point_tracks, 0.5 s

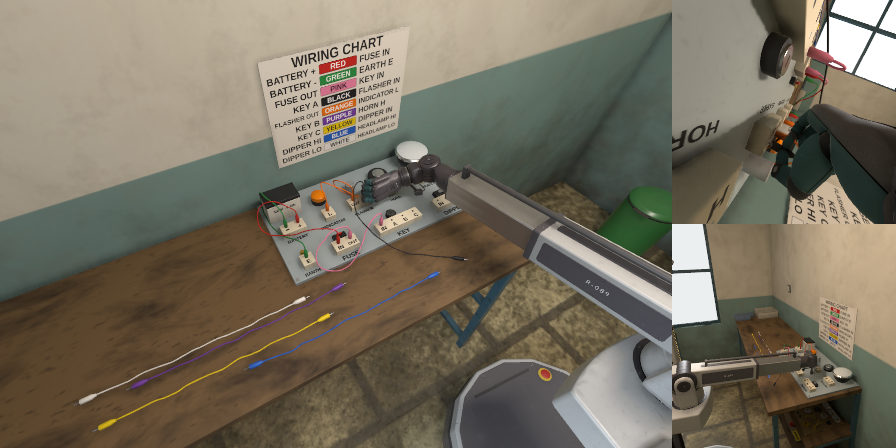R 84 -113 1116, -76 -13 64, -54 66 -51, 0, tips 18 37 105, 19 56 103, 7 32 71, -8 29 65, -17 31 57. Base. Camera 841, -3 -65 -76
0: (391.6, 191.7, 1.040)
1: (361.8, 187.3, 1.121)
2: (358.8, 191.0, 1.111)
3: (0.018, 0.037, 0.105)
4: (0.019, 0.056, 0.103)
5: (0.007, 0.032, 0.071)
6: (-0.008, 0.029, 0.065)
7: (-0.017, 0.031, 0.057)
base: (0.000, 0.000, 0.000)

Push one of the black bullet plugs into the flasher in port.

0: (390.7, 194.1, 1.047)
1: (361.2, 189.6, 1.129)
2: (358.2, 193.2, 1.118)
3: (0.023, 0.064, 0.082)
4: (0.025, 0.035, 0.084)
5: (0.007, 0.032, 0.070)
6: (-0.009, 0.029, 0.062)
7: (-0.016, 0.031, 0.057)
